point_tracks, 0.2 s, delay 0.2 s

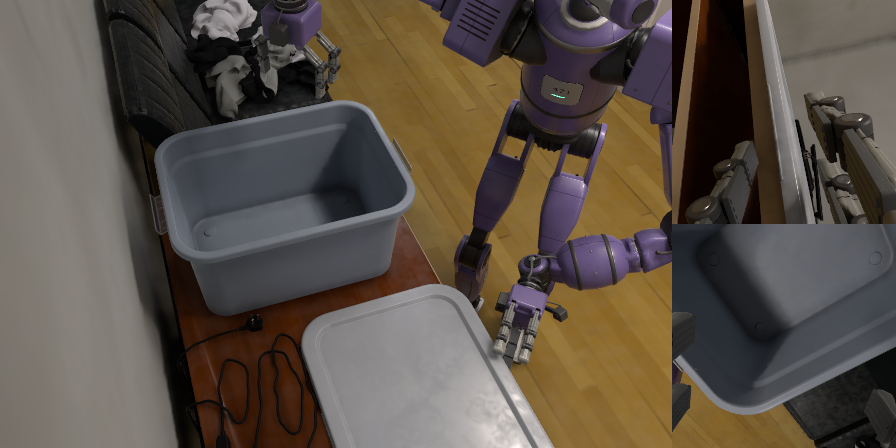R -82 -293 1285, 0 66 75, -90 -33 30, 128. L 372 284 1358, -41 68 -61, 0 -67 -75, 45. Camera 1213, -1 -66 -75
0: (291.4, 25.7, 1.195)
1: (327.2, 88.3, 1.263)
2: (263.2, 69.3, 1.307)
10: (521.5, 312.4, 1.431)
11: (511.6, 347.3, 1.334)
12: (505.5, 362.8, 1.382)

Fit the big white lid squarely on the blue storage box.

0: (291.5, 25.5, 1.195)
1: (327.3, 88.2, 1.263)
2: (263.4, 69.2, 1.307)
10: (510.8, 315.4, 1.425)
11: (499.9, 350.8, 1.329)
12: (494.2, 366.1, 1.377)
